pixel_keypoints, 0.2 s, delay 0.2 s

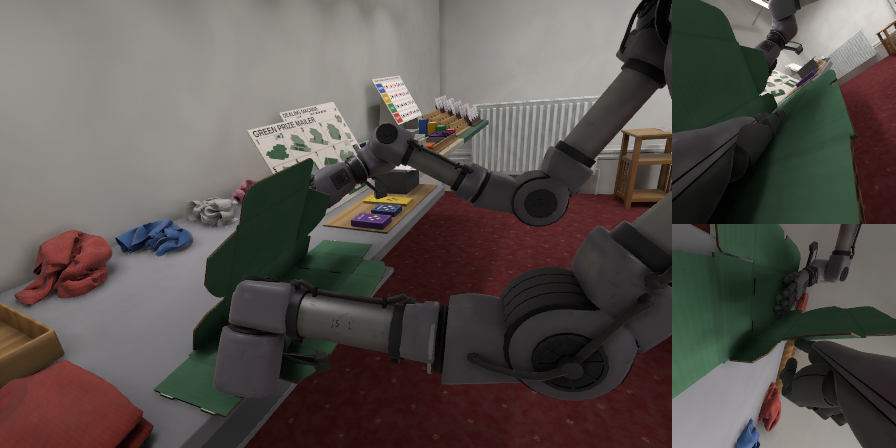R -79 -33 857, -79 34 51, -36 41 -84, 0, tips 31 82 89, 30 144 96, 5 40 64, -11 38 58, -27 36 55. L -78 215 654, 7 69 72, 7 72 -69, 30, tips 55 -104 75, 30 -144 96, 5 -154 101, -20 -145 97, -44 -121 85. Base. Camera 1150, -11 -93 -36

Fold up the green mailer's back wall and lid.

R522452469480480476477487476t500500499i501505493m500501500r500500500l500500500 L445636513458708511458680496t497499500i499506507m500506507r501506507l500499500 B500500500
